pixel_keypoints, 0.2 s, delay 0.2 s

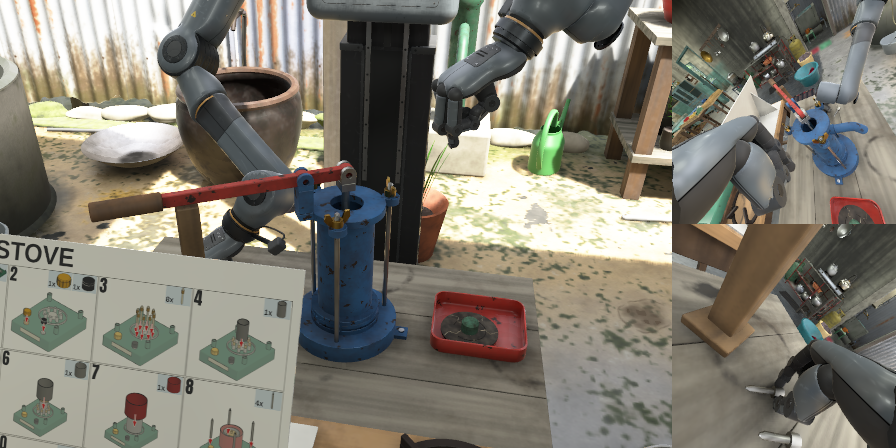R -219 130 1082, -6 80 59, -94 14 -30, 1, tips 15 33 123, 24 58 124, 6 44 73, -13 40 65. L 165 -115 849, 0 87 50, 95 -15 27, 0, tips 23 -43 81, 24 -48 124, 6 -44 75, -13 -40 67. Base. Camera 685, 0 -86 -51

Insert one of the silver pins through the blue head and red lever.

R368505486377587486368590488t504519493i499482492m500500495r500500495 L628242500t500499500i500500500m500500500r500500500 B500500500
